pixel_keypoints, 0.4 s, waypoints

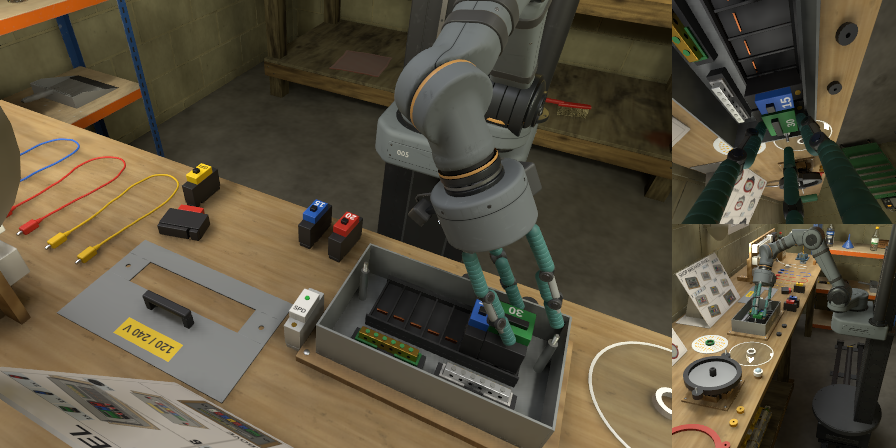R 233 114 573, 44 81 40, 0 -44 90, 51. Camera 1401, 3 -75 -66

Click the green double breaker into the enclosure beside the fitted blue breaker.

R656523505694662514677616497
